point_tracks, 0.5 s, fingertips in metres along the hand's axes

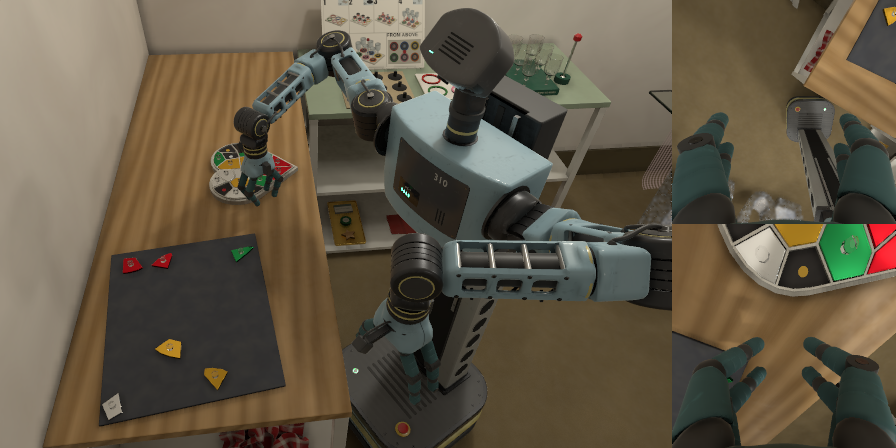R -203 -82 1390, 1 75 67, 75 -45 49, 40, tips 18 -28 131, 19 28 131, -19 28 131, -19 -28 131. L 95 213 804, -4 72 70, -58 -58 57, 112, tips 19 66 131, 19 -66 131, -19 -66 131, -19 66 131. Base. Camera 995, 4 -72 -70
0: (255.7, 156.5, 1.310)
1: (251.7, 197.7, 1.375)
2: (269.6, 188.5, 1.404)
3 thumb: (0.018, -0.028, 0.131)
4 index: (0.019, 0.028, 0.131)
5 middle: (-0.019, 0.028, 0.131)
6 ring: (-0.019, -0.028, 0.131)
10: (405.0, 313.0, 0.720)
11: (369.0, 328.7, 0.841)
12: (423.3, 389.8, 0.766)
13 thumb: (0.019, 0.066, 0.131)
14 index: (0.019, -0.066, 0.131)
15 middle: (-0.019, -0.066, 0.131)
16 ring: (-0.019, 0.066, 0.131)
base: (0.000, 0.000, 0.000)

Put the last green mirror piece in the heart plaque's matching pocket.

0: (237.8, 199.0, 1.216)
1: (231.5, 239.1, 1.286)
2: (254.7, 233.5, 1.303)
4 index: (0.019, 0.029, 0.130)
10: (405.1, 313.2, 0.720)
11: (369.1, 328.8, 0.841)
12: (423.3, 389.9, 0.766)
